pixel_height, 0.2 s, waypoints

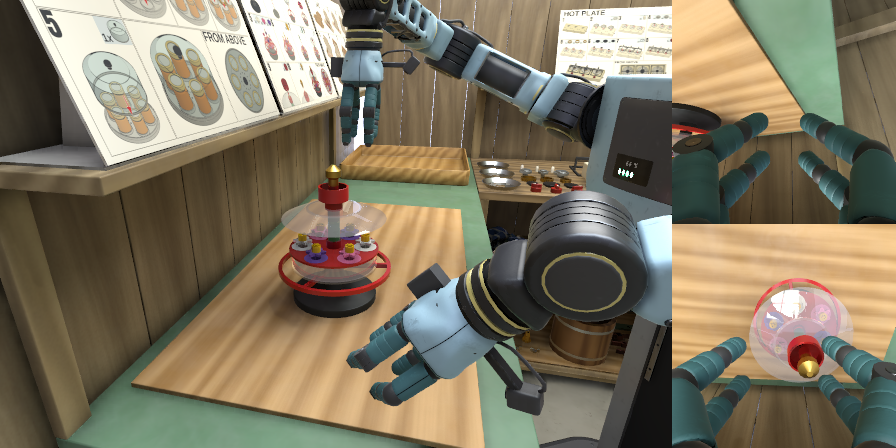R 42 111 722, -2 100 0, -18 0 -98, 60, tips 19 -38 131, 19 38 131, -19 38 131, -19 -38 131. L 44 281 339, -54 74 41, -60 0 -80, 24, tips 18 20 131, 19 -20 131, -19 -20 131, -19 21 131. Base. Camera 427, 0 36 93, 100 1 0

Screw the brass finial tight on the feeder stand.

R389139302500500498501t500500500i500500500m500500500r500500500 L380361146500500500499t500500500i500500500m500500500r500500500 B500500500
